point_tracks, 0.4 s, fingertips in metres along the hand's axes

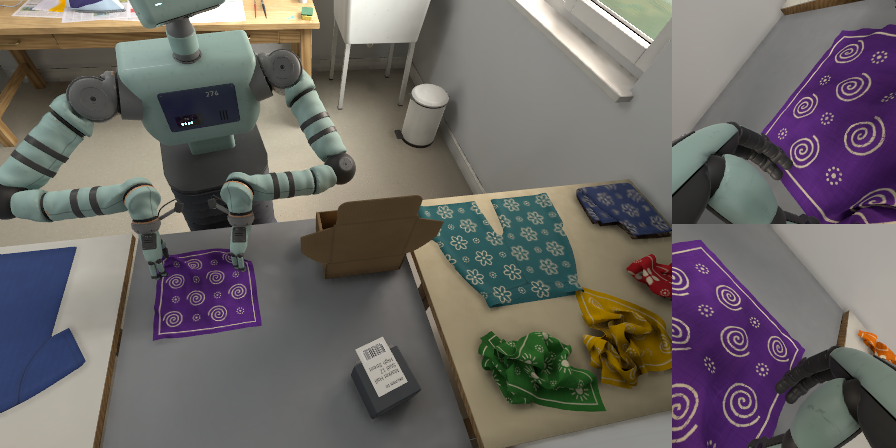R -461 109 952, -7 55 83, 14 83 -54, 45, tips 13 11 105, 18 68 105, 3 69 105. L -262 93 980, -7 55 83, -7 -84 55, 46, tips 13 -10 105, 18 -68 105, 3 -68 105. Base. Camera 1704, 6 -59 -80
0: (147.3, 240.9, 0.853)
1: (165.1, 253.0, 0.970)
2: (162.2, 274.6, 0.935)
3 thumb: (0.013, 0.011, 0.105)
4 index: (0.018, 0.068, 0.105)
5 middle: (0.003, 0.069, 0.105)
10: (233.0, 234.1, 0.880)
11: (241.3, 246.4, 0.998)
12: (239.4, 267.5, 0.962)
13 thumb: (0.013, -0.010, 0.105)
14 index: (0.018, -0.068, 0.105)
15 middle: (0.003, -0.068, 0.105)
base: (0.000, 0.000, 0.000)

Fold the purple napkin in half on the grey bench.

0: (148.8, 255.8, 0.852)
1: (165.7, 267.9, 0.967)
2: (163.5, 289.9, 0.930)
4 index: (0.018, 0.069, 0.105)
10: (232.7, 247.1, 0.881)
11: (239.4, 259.5, 0.997)
12: (240.7, 280.8, 0.960)
13 thumb: (0.013, -0.009, 0.105)
14 index: (0.018, -0.069, 0.105)
15 middle: (0.003, -0.069, 0.105)
